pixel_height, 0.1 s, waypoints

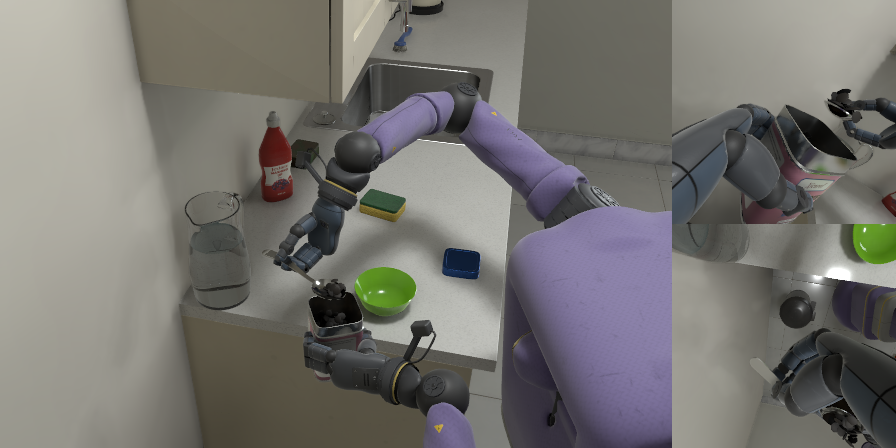R -81 680 855, -71 20 -68, 20 98 8, 0, tips 17 34 104, 26 46 105, 7 46 105. L 4 762 762, -25 29 92, 97 1 26, 67, tips 16 0 106, 26 -83 106, 7 -83 106. Camera 929, 0 58 81, 100 0 0

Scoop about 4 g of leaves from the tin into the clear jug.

R277226255500539499500t501519491i500487494m500485489 L337338168499500499486t502466498i500527497m500515500
